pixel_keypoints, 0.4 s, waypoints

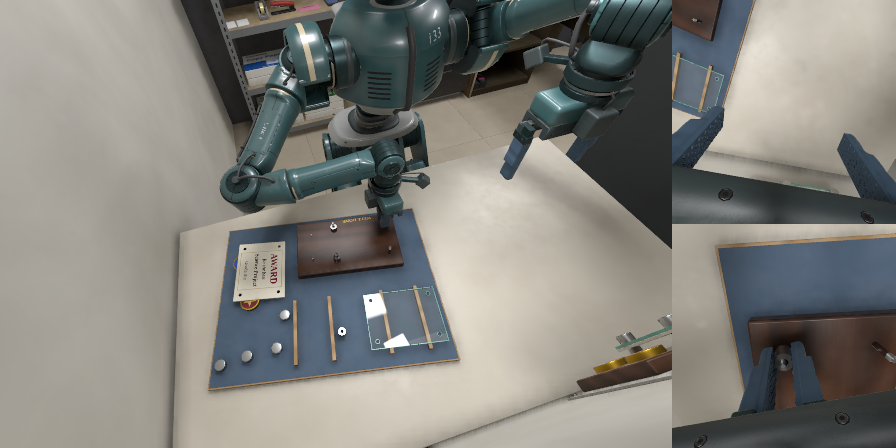R 122 -12 784, 8 58 81, 27 77 -58, 16. L 331 -101 486, 8 58 81, 96 -26 9, 110. Base. Camera 685, -8 -58 -81

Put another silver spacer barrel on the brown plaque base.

R548449513542485516549505506 L747300500 B500500500
